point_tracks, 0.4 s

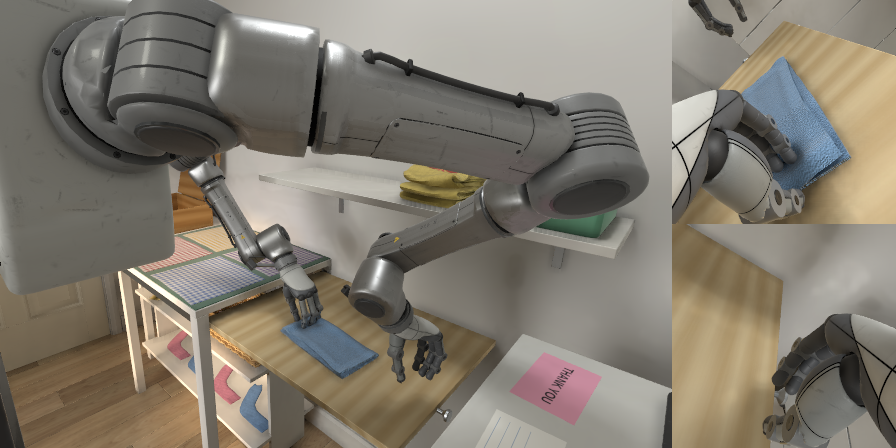R 144 283 746, -2 96 29, 86 -13 50, 30, tips 15 27 135, 25 74 135, 6 74 135, -12 74 132. L -94 262 1052, 9 95 30, -67 -16 73, 26, tips 15 -29 134, 25 -71 135, 7 -71 135, -12 -73 132. Base. Camera 1299, 2 -96 -29
0: (414.4, 314.0, 0.712)
1: (399.4, 373.4, 0.733)
2: (419.1, 365.1, 0.759)
3: (0.015, 0.027, 0.135)
4: (0.025, 0.074, 0.135)
5: (0.006, 0.074, 0.135)
6: (-0.012, 0.074, 0.132)
10: (295.3, 278.9, 1.016)
11: (295.6, 316.1, 1.068)
12: (305.6, 321.8, 1.035)
13: (0.015, -0.029, 0.134)
14: (0.025, -0.071, 0.135)
15: (0.007, -0.071, 0.135)
16: (-0.012, -0.073, 0.132)
base: (0.000, 0.000, 0.000)

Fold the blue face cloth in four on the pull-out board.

0: (414.5, 314.0, 0.712)
1: (399.4, 373.4, 0.734)
2: (419.2, 365.0, 0.759)
3: (0.015, 0.027, 0.134)
10: (295.3, 281.0, 1.018)
11: (296.8, 318.6, 1.065)
12: (303.8, 322.7, 1.043)
13: (0.017, -0.037, 0.134)
14: (0.025, -0.064, 0.135)
15: (0.007, -0.063, 0.136)
16: (-0.012, -0.062, 0.132)
